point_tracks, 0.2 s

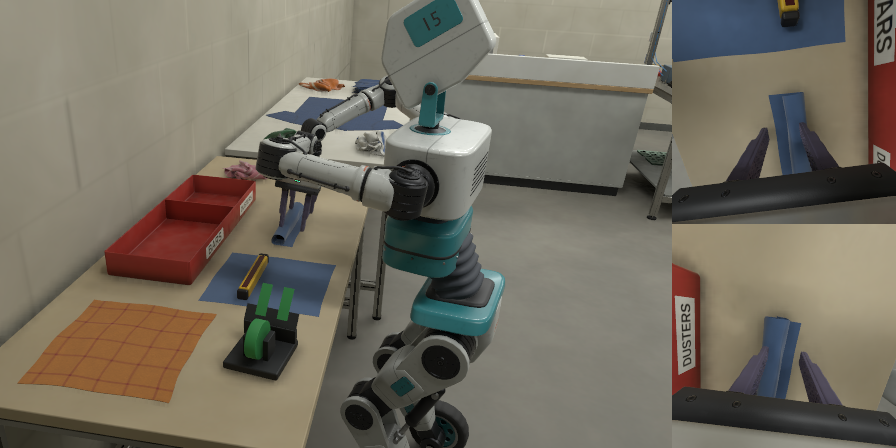R -111 -55 1844, -17 89 43, 97 22 -7, 54. L -132 1 1719, -17 89 43, -97 -22 7, 54. Base. Camera 770, 5 -91 -42
0: (306.1, 171.5, 1.793)
1: (289.5, 203.4, 1.847)
2: (311.8, 208.3, 1.842)
10: (296.9, 187.0, 1.668)
11: (279.6, 220.8, 1.722)
12: (303.2, 226.1, 1.716)
base: (0.000, 0.000, 0.000)

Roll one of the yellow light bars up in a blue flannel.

0: (305.6, 170.2, 1.792)
1: (289.0, 202.1, 1.846)
2: (311.2, 207.1, 1.841)
10: (296.0, 185.7, 1.666)
11: (278.7, 219.5, 1.720)
12: (302.3, 224.8, 1.715)
